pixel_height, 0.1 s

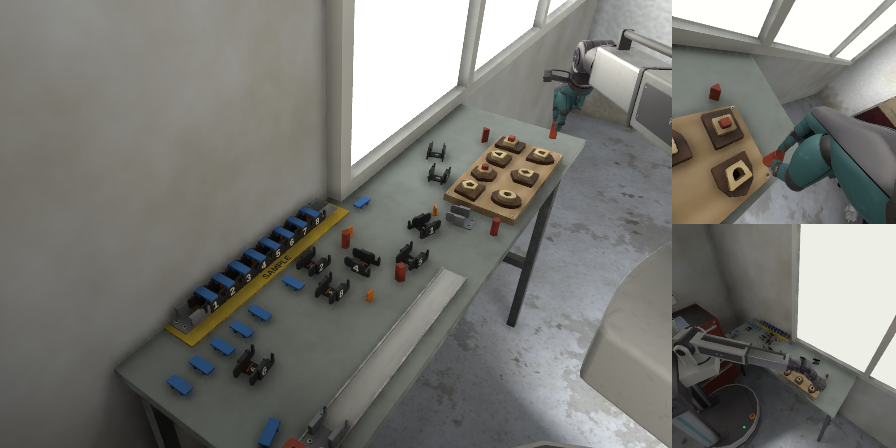R 558 657 1245, 0 100 -9, 15 9 98, 0, tips 15 35 121, 17 61 122, 7 33 70, -8 28 65, -17 31 57. Base. Camera 761, 0 62 79, 100 0 0

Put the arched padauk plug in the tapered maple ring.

R552126101497532500500t501512496i501489497m500500500r500500498l500500501 B500500500
